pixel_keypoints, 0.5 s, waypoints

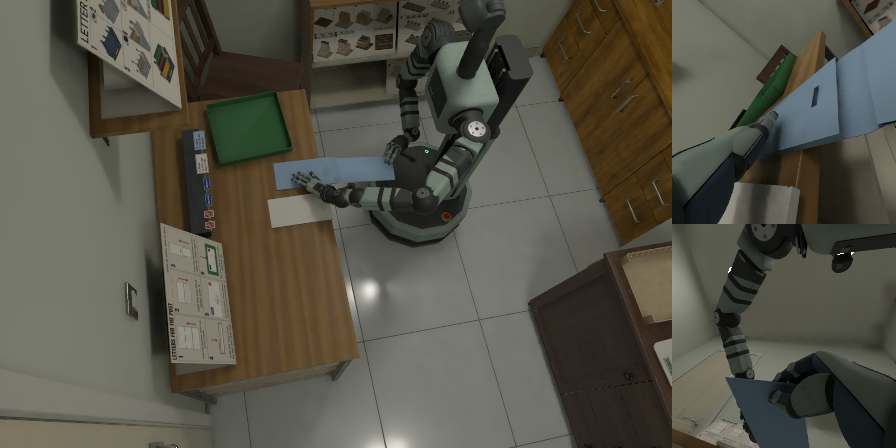R 201 -236 2017, -45 79 -42, 3 -46 -89, 0, tips 13 35 104, 21 45 105, 5 46 105, -8 37 47. L -89 -125 1982, -26 22 94, 74 67 5, 25, tips 47 -87 62, 22 -121 82, 4 -129 85, -15 -121 82. Base. Camera 2589, 7 -37 -93

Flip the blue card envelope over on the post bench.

R559375498546410498547406498t501510496i499495498m500494497r500500500 L483436504479455504473447505t500500501i500502502m501511510r500502502 B500500500
